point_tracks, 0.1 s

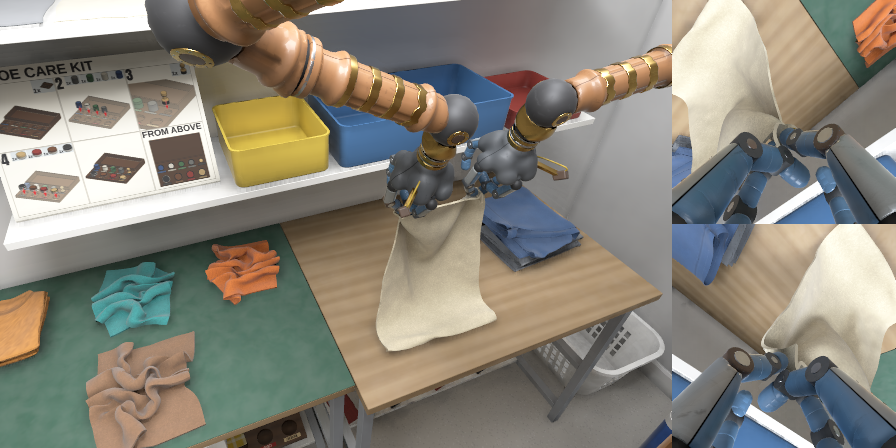R 335 -80 1001, -14 47 87, -94 21 -27, 2, tips 0 -7 176, -21 0 142, -1 14 177, -72 0 179. L 150 -36 949, -14 47 87, -94 21 -27, 1, tips 0 7 176, -21 0 142, 0 -14 177, -72 0 179. Base. Camera 920, 1 -77 -64
0: (504.6, 157.7, 0.896)
1: (483.5, 187.8, 1.004)
2: (475.4, 189.6, 0.998)
3: (0.000, -0.007, 0.176)
4: (-0.021, 0.000, 0.142)
5: (-0.001, 0.014, 0.177)
6: (-0.072, 0.000, 0.179)
10: (420.4, 175.6, 0.844)
11: (398.9, 207.5, 0.946)
12: (407.7, 205.5, 0.951)
13: (0.000, 0.007, 0.176)
14: (-0.021, 0.000, 0.142)
15: (0.000, -0.014, 0.177)
16: (-0.072, 0.000, 0.179)
base: (0.000, 0.000, 0.000)

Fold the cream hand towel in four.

0: (508.3, 154.1, 0.883)
1: (486.8, 186.2, 0.989)
2: (479.4, 187.9, 0.983)
3: (0.000, 0.005, 0.168)
4: (-0.020, 0.000, 0.142)
5: (0.000, 0.000, 0.170)
10: (422.8, 172.0, 0.831)
11: (401.8, 205.9, 0.931)
12: (410.1, 204.0, 0.936)
13: (0.000, -0.005, 0.169)
15: (0.000, -0.002, 0.170)
